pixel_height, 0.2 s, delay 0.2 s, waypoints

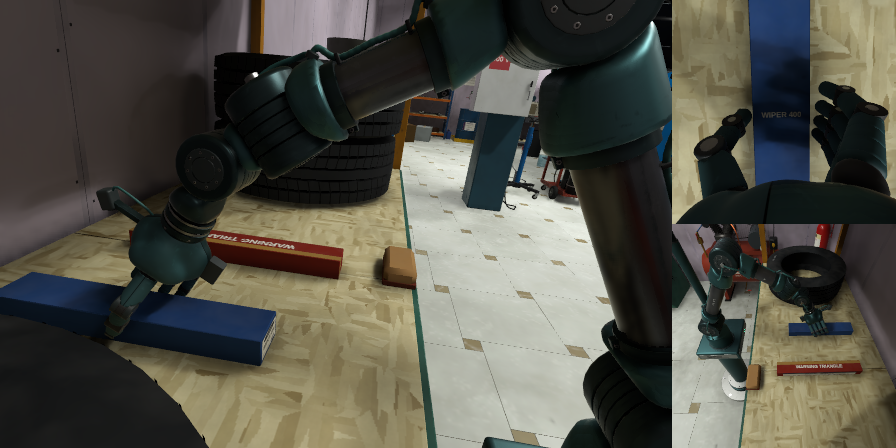R -241 313 459, -49 86 13, 13 -7 99, 79, tips 0 -51 144, 35 46 146, 12 46 146, -12 47 147, -35 47 147. Camera 355, 3 35 94, 100 -10 0

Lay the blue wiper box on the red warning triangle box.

R138305035500500500474t500511500i500489500m500492500r500490500l500489500
